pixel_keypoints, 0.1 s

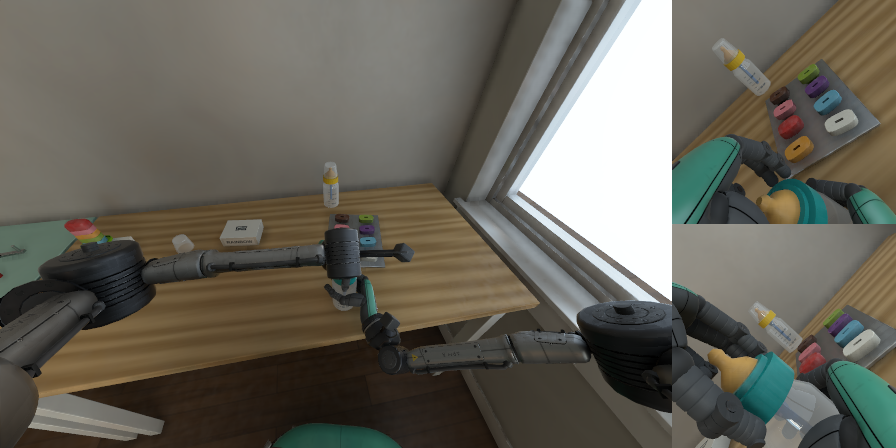R -7 145 579, -89 -25 39, 46 -61 65, 25, tips 15 23 123, 20 68 124, 5 58 125, -12 64 121, -27 79 109. L 19 112 536, -1 73 69, 4 69 -73, 68, tips 15 -5 124, 23 -88 125, 6 -88 125, -10 -40 66, -22 -39 59. Base. Head 4 38. Camera 573, -1 -74 -67

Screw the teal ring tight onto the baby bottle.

R541608500493588509499575491t501526494i500486497m500493497r500494498l500499500 L509518498508591503507550491t500495500i500504500m500505500r500500500l501500500 B500500500
